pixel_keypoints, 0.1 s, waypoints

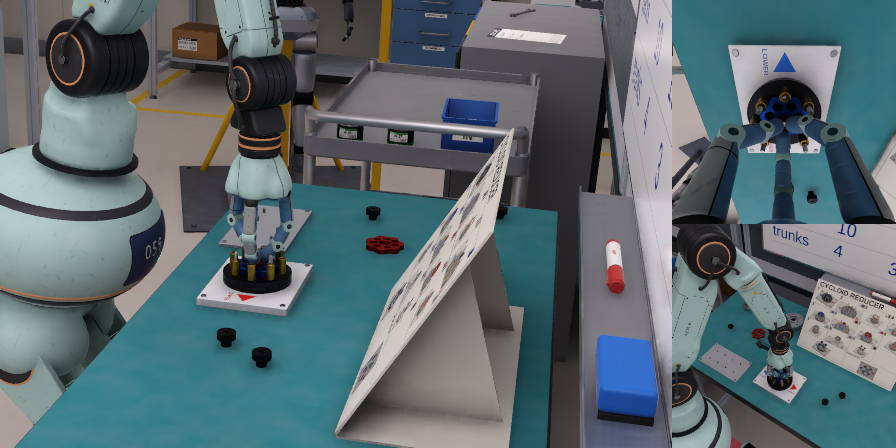R -113 41 1613, -5 94 34, 75 26 -60, 5, tips 0 -9 144, 10 5 145, -10 5 145. Base. Camera 656, 5 -94 -34

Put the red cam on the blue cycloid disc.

R423423500413535502429545498t500495503i504503502m497503502 B500500500
